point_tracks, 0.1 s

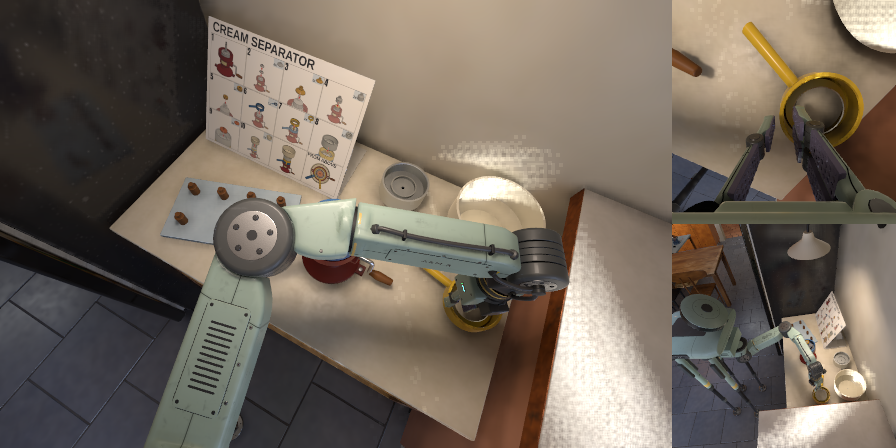R 251 157 621, -4 44 90, 99 -6 8, 23. Base. Camera 690, 4 -44 -90
0: (486.2, 284.2, 0.513)
1: (447.3, 300.2, 0.619)
2: (467.5, 298.5, 0.623)
base: (0.000, 0.000, 0.000)

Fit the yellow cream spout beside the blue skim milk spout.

0: (479.8, 287.7, 0.532)
1: (443.2, 302.6, 0.638)
2: (462.9, 300.9, 0.641)
